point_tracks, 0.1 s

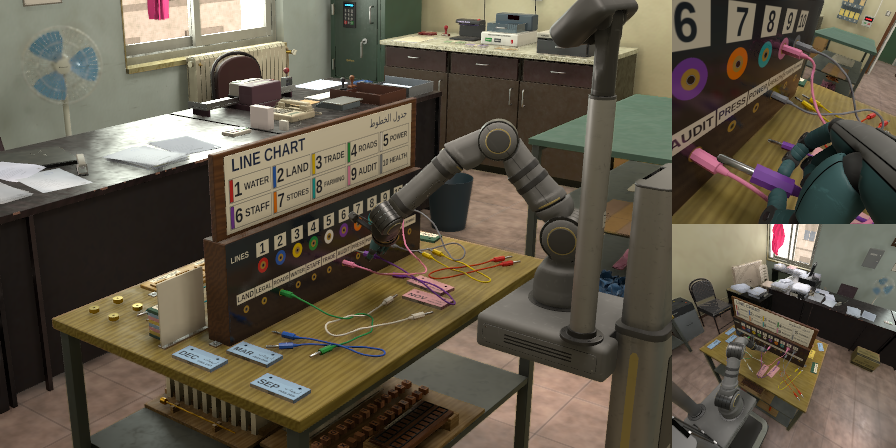R 92 88 2316, -40 73 55, 56 -27 78, 4, tips 14 27 90, 17 48 91, 5 38 53. Base. Camera 942, -1 -95 -32
0: (392.1, 222.8, 2.251)
1: (368.8, 259.0, 2.307)
2: (373.8, 256.2, 2.326)
3: (0.014, 0.027, 0.090)
4: (0.017, 0.048, 0.091)
5: (0.005, 0.038, 0.053)
base: (0.000, 0.000, 0.000)

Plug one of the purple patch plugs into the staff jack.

0: (375.5, 233.8, 2.217)
1: (354.5, 271.1, 2.275)
2: (359.0, 268.7, 2.290)
3: (0.016, 0.039, 0.084)
4: (0.018, 0.036, 0.083)
